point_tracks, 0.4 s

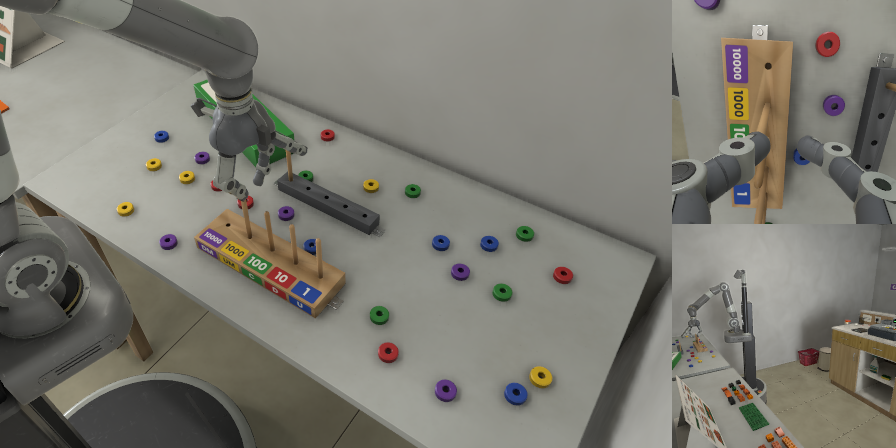R -162 -77 1055, 2 68 73, 58 -61 55, 23, tips 0 -25 176, 30 122 159, 0 22 178, -30 122 159. Base. Camera 880, -2 -68 -73
0: (239.6, 130.8, 0.967)
1: (241.1, 188.5, 1.043)
2: (256.4, 175.4, 1.067)
3: (0.000, -0.025, 0.176)
4: (0.030, 0.122, 0.159)
5: (0.000, 0.022, 0.178)
6: (-0.030, 0.122, 0.159)
base: (0.000, 0.000, 0.000)

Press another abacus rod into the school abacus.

0: (240.7, 138.0, 0.979)
1: (242.1, 194.6, 1.054)
2: (257.4, 181.4, 1.079)
4: (0.030, 0.125, 0.157)
5: (0.000, 0.023, 0.178)
6: (-0.030, 0.125, 0.157)
